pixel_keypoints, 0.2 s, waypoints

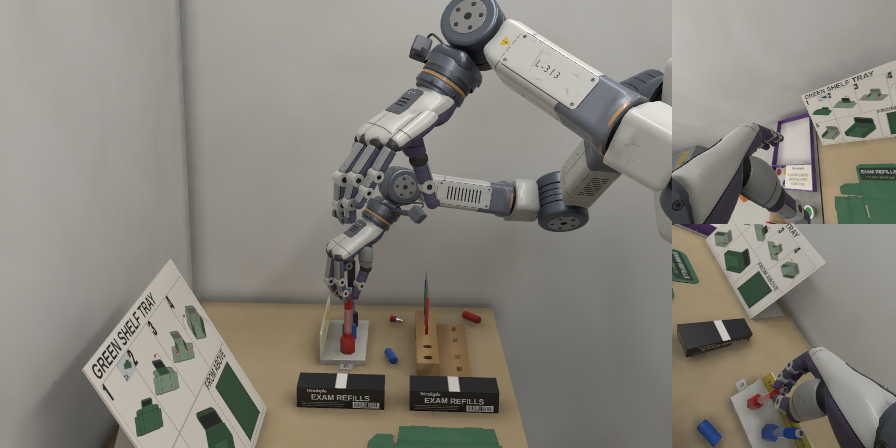R 25 129 1708, -3 95 30, -91 10 -41, 5, tips 15 37 124, 24 56 125, 7 58 125, -10 43 56, -22 41 51. L 60 -23 1066, 0 96 27, 92 -11 38, 96, tips 15 12 123, 21 -106 124, 4 -106 125, -13 -107 122, -28 -104 102. Base. Camera 718, 0 -96 -27

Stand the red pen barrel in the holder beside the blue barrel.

R515512500518602500508605501t501510497i499496499m500494498r500500500l501500500 B500500500
